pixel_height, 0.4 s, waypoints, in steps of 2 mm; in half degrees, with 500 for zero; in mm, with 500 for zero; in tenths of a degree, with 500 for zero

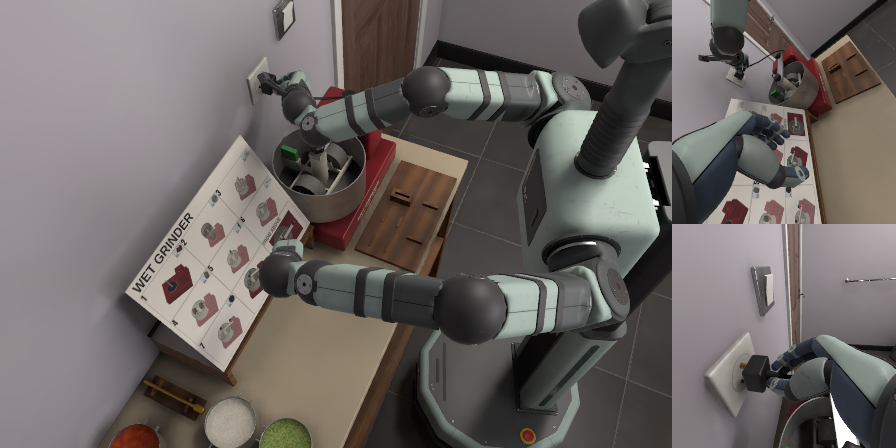R -166 921 996, -64 60 47, 59 -1 81, 9, tips 13 29 104, 20 50 105, 5 51 105, -8 34 56. L -109 939 512, -1 100 0, 8 1 -100, 45, tips 12 -11 104, 18 -68 106, 3 -68 105, -10 -69 102. Base. Camera 2085, -3 83 55, 100 4 0

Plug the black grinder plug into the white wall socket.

R276085582500500500499t500499500i500500501m500498499r500500499 L296272573500500500500t500500500i500500500m501500500r500500500 B500500500
